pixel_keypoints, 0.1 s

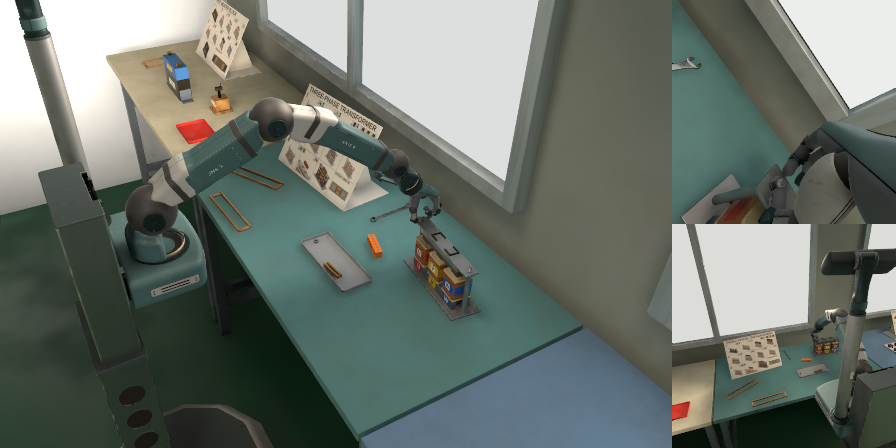R 250 -8 1708, 7 89 45, 84 -30 45, 10, tips 18 29 107, 18 65 108, 6 43 74. Base. Camera 1994, -1 -81 -59

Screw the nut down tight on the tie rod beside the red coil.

R580435507585499497593490502t500500500i500500500m500500500 B500500500
